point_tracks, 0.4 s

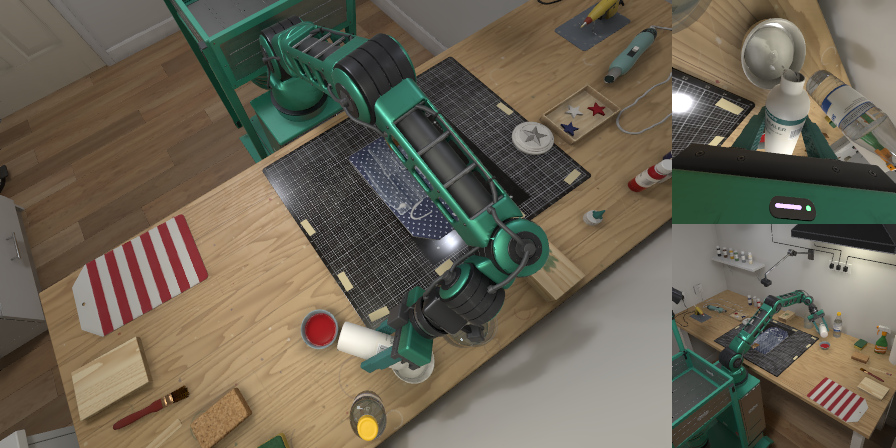R 74 258 661, -45 57 69, -31 62 -72, 57. Camera 775, -9 -37 -92
0: (406.9, 329.1, 0.578)
1: (375.5, 333.2, 0.688)
2: (367.0, 367.5, 0.633)

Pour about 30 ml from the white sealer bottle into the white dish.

0: (404.6, 328.7, 0.580)
1: (374.8, 334.2, 0.689)
2: (366.4, 366.3, 0.637)
